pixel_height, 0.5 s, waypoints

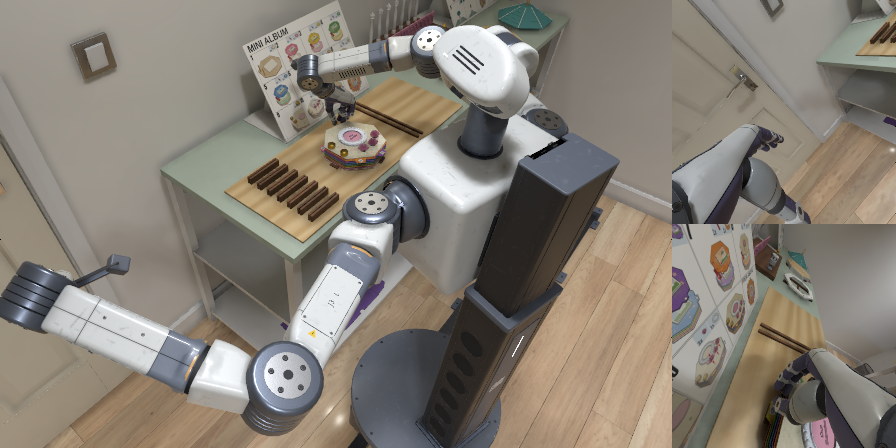R 18 867 1266, 0 100 0, 82 0 57, 7, tips 15 36 125, 23 58 125, 7 58 125, -10 40 66, -21 39 59. L -410 702 449, 0 100 0, 58 0 -81, 96, tips 15 12 123, 21 -106 124, 4 -106 125, -13 -107 122, -28 -104 102. Base. Camera 925, 1 72 69, 100 -1 0

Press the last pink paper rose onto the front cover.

R338119059500500500501t500500500i500500500m499500500r500500500l501500500 B500500500
